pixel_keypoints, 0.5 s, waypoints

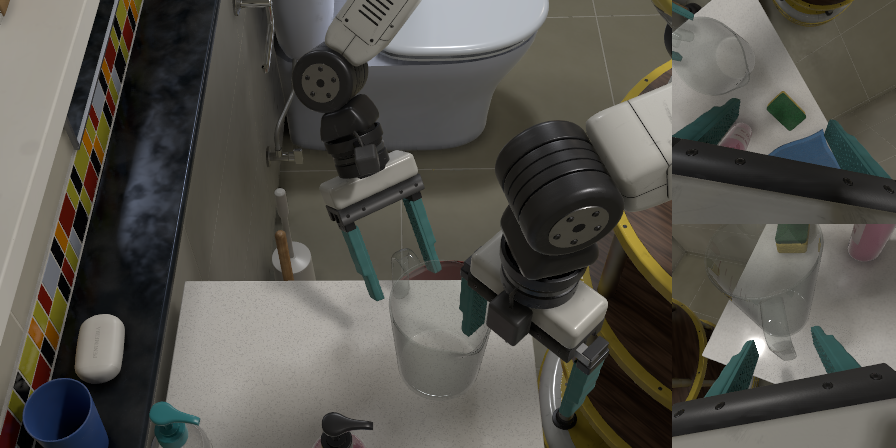R 83 63 1116, 34 90 28, -88 41 -24, 70. L 177 129 865, 6 60 80, 68 56 -47, 110. Camera 1892, -6 -60 -80

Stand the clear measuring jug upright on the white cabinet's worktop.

R504321473562431493498475494 L697600500
